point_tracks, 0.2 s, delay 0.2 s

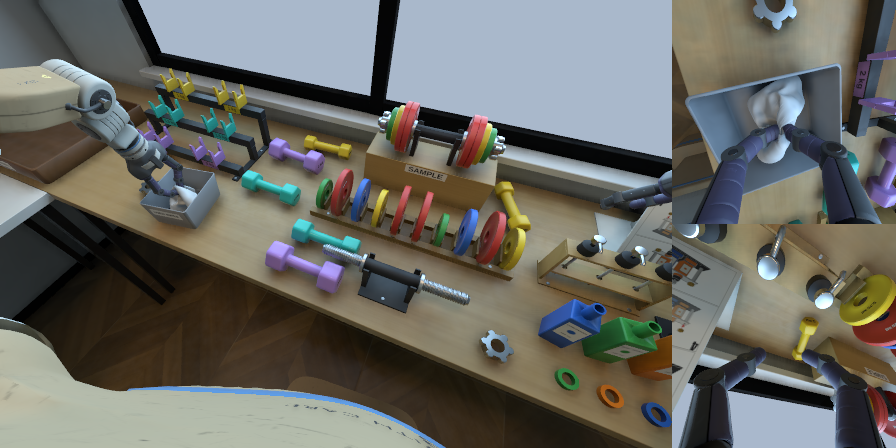R 553 -38 534, -1 24 97, -100 3 -2, 41, tips 0 -29 146, 0 29 147. L -417 -97 732, 10 43 90, 38 -85 36, 0, tips 0 6 146, 0 -10 147. Base. Head 18 52. Camera 597, 0 -62 -79
0: (704.4, 178.6, 0.417)
1: (638.4, 202.7, 0.534)
2: (607.3, 203.8, 0.533)
3: (0.000, -0.029, 0.146)
4: (0.000, 0.029, 0.147)
10: (144.2, 157.1, 0.624)
11: (178.9, 183.2, 0.736)
12: (174.4, 189.3, 0.729)
13: (0.000, 0.006, 0.146)
14: (0.000, -0.010, 0.147)
base: (0.000, 0.000, 0.000)
head: (0.308, 0.904)

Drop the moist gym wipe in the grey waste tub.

0: (704.8, 178.7, 0.417)
1: (638.8, 202.8, 0.534)
2: (607.3, 203.9, 0.533)
3: (0.000, -0.030, 0.146)
10: (145.6, 159.9, 0.630)
11: (183.7, 180.2, 0.747)
12: (171.8, 196.5, 0.728)
13: (0.000, 0.029, 0.146)
14: (0.000, -0.028, 0.146)
